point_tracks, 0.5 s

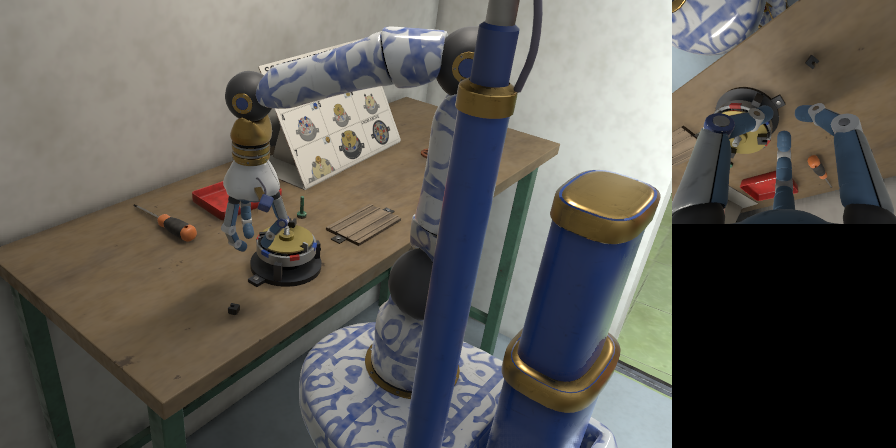R -143 24 1052, -6 86 51, -98 -13 11, 30, tips 0 -23 146, 20 12 146, -20 12 146. Base. Camera 667, 6 -86 -50
0: (250.4, 173.8, 0.990)
1: (265.6, 238.9, 1.049)
2: (237.3, 235.0, 1.054)
3: (0.000, -0.023, 0.146)
4: (0.020, 0.012, 0.146)
5: (-0.020, 0.012, 0.146)
base: (0.000, 0.000, 0.000)

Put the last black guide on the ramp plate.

0: (233.1, 221.8, 0.979)
1: (249.2, 285.3, 1.037)
2: (220.8, 281.0, 1.043)
4: (0.019, 0.011, 0.146)
